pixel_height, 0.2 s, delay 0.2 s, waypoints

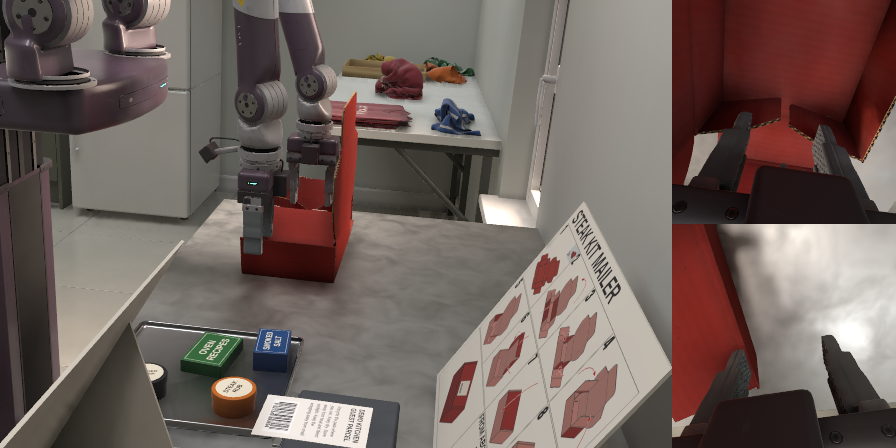R -98 436 1196, 1 100 5, -14 5 -99, 67. L -20 446 1465, 1 100 1, -99 1 13, 58. Base. Camera 526, 2 32 95, 100 -6 0

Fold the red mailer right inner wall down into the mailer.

R260236090502500499501 L310202068500499502502 B501501500
